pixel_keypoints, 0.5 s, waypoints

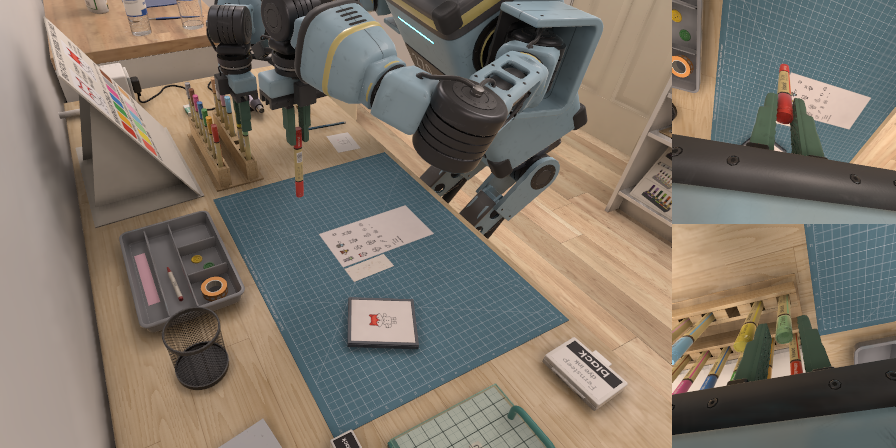R -205 -227 1035, -1 76 65, 46 58 -67, 29. L -69 -158 836, -1 76 65, 85 -34 41, 15. Base. Camera 652, 1 -76 -65

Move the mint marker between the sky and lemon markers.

R400271503406347493409352512 L458270500465365496456370504 B500500500
